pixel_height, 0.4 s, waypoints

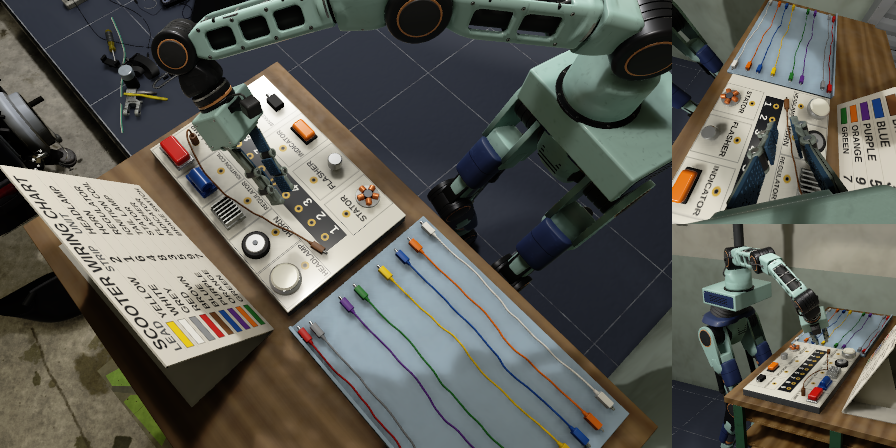R -98 807 430, 47 76 -44, -39 -27 -88, 24. Base. Camera 945, 1 91 41, 100 -1 0

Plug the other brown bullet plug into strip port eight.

R304229078520516477500 B500500500
